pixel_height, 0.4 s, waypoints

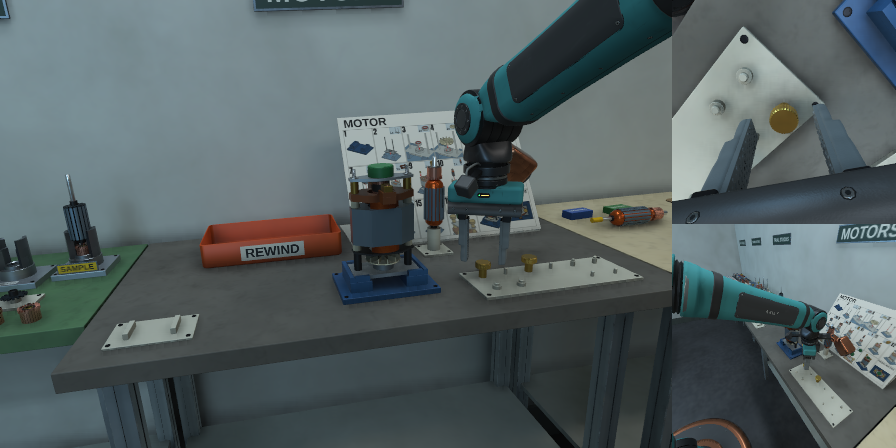R 231 267 691, 0 100 0, -91 0 41, 49. Base. Camera 313, -2 28 96, 100 6 0

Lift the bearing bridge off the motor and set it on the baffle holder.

R453175181500558500506 B500500500
